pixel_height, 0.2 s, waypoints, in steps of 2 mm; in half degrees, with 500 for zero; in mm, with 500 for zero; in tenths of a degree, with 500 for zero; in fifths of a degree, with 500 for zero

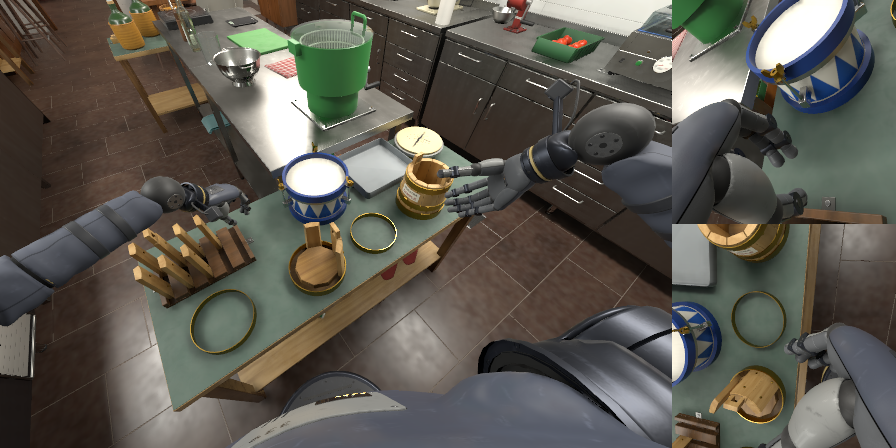R 222 352 357, -87 44 19, 48 83 27, 96, tips 15 -12 123, 21 106 124, 4 106 125, -13 107 122, -28 104 102. L -275 549 441, 3 100 6, -47 7 -88, 28, tips 15 -25 124, 24 -68 125, 6 -68 125, -9 -40 65, -21 -40 59. Base. Head -14 53. Camera 1528, 0 80 60, 100 0 0

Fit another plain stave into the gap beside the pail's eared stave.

R447186588i500500500m500500500r500500500l500500500 L220214489499522500500t500500500i500500500m500500500r500500499l500500500 B500500500
